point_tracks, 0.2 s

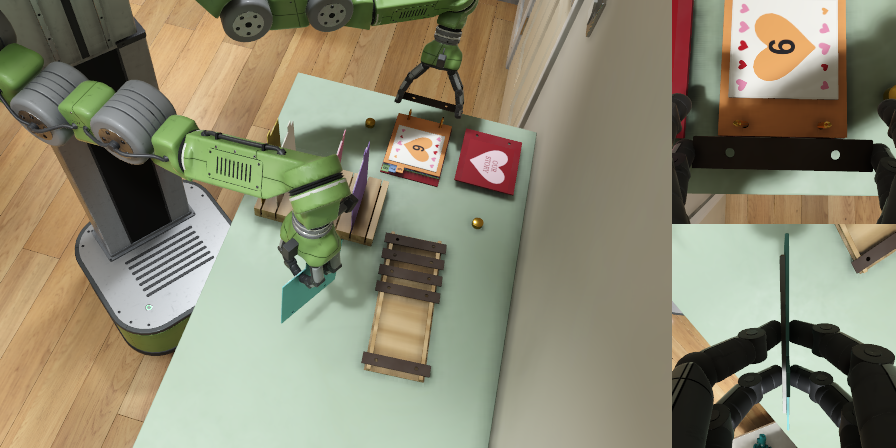R -46 72 1062, -8 50 86, 70 65 -31, 0, tips 18 -6 146, 18 8 146, -18 8 146, -18 -6 146. L 223 -289 1524, -19 86 48, -96 -27 10, 126, tips 18 73 146, 18 -72 147, -18 -74 146, -18 74 146. Base. Camera 1219, 6 -52 -85
0: (310.5, 231.3, 0.958)
1: (303.1, 262.3, 1.065)
2: (311.4, 270.3, 1.059)
3: (0.018, -0.006, 0.146)
4: (0.018, 0.008, 0.146)
5: (-0.018, 0.008, 0.146)
6: (-0.018, -0.006, 0.146)
10: (441.7, 53.0, 1.466)
11: (398.7, 94.9, 1.532)
12: (458.2, 110.0, 1.517)
13: (0.018, 0.073, 0.146)
14: (0.018, -0.072, 0.147)
15: (-0.018, -0.074, 0.146)
16: (-0.018, 0.074, 0.146)
base: (0.000, 0.000, 0.000)

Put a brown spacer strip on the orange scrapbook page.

0: (310.5, 231.6, 0.958)
1: (303.1, 262.5, 1.065)
2: (311.3, 270.5, 1.059)
3: (0.018, 0.015, 0.134)
4: (0.018, -0.025, 0.123)
5: (-0.018, -0.026, 0.122)
6: (-0.018, 0.026, 0.125)
10: (441.9, 53.1, 1.466)
11: (398.8, 95.0, 1.532)
12: (458.3, 110.1, 1.517)
14: (0.018, -0.073, 0.147)
15: (-0.018, -0.056, 0.151)
16: (-0.018, 0.059, 0.150)
